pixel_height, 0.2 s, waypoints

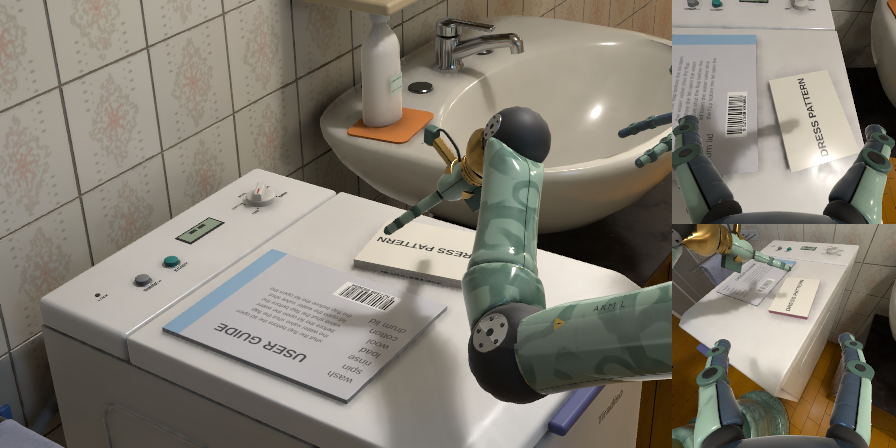R 308 551 1142, -88 47 -1, 4 11 99, 83, tips 0 -50 96, 0 49 97. L 68 602 1112, -52 69 49, 67 -2 74, 83, tips 0 66 85, 0 -66 86. Camera 701, -2 49 87, 100 5 0

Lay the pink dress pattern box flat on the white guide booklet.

R633145150500500500500 L425211080496491495500t500500500i500500501
